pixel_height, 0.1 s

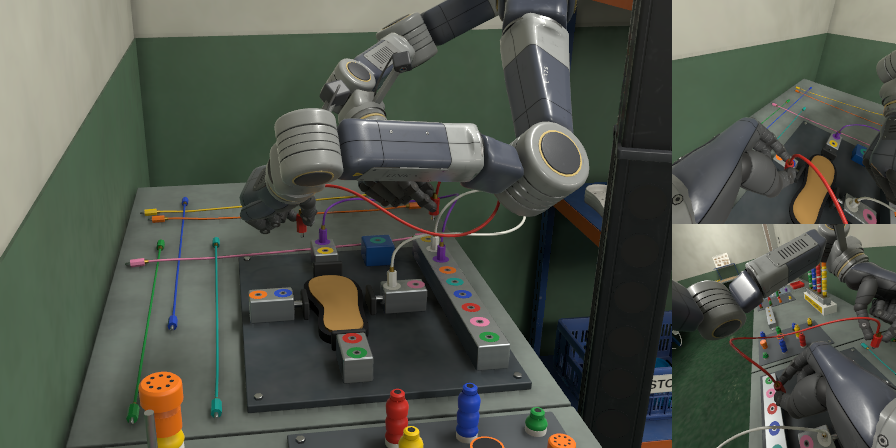R 132 392 1047, 71 65 -27, -36 0 -93, 2, tips 12 36 124, 16 60 126, 7 45 62, -10 43 56, -22 42 50. L -52 390 981, 34 76 55, 86 -1 -51, 3, tips 15 -34 124, 16 -58 124, 7 -45 62, -10 -43 56, -22 -42 51. Base. Camera 593, 0 38 93, 100 0 0

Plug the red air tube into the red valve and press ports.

R429199202500500500499t502509497i501491497m500500500r500500500l500500500 L298215204500500500497t501493498i501507498m500500501r499500500l500500500 B496496549
